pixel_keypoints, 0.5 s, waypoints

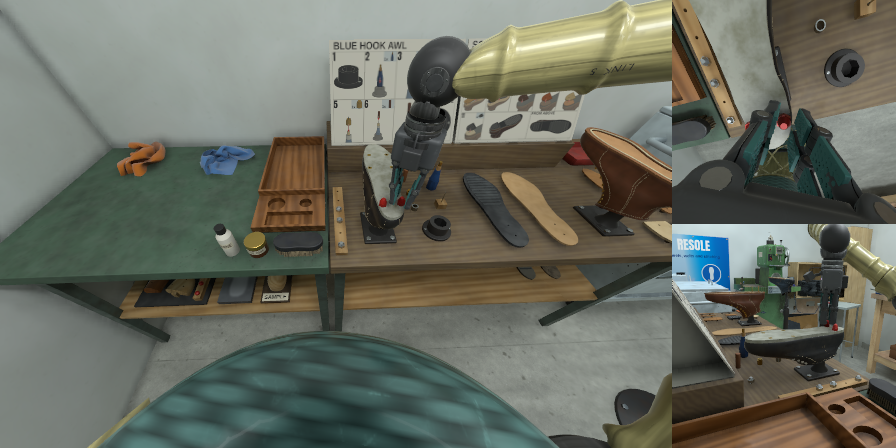R 151 -67 502, 0 67 75, 88 35 -32, 22. Camera 502, 0 -66 -75

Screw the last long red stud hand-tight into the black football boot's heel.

R580380503559459474572450530
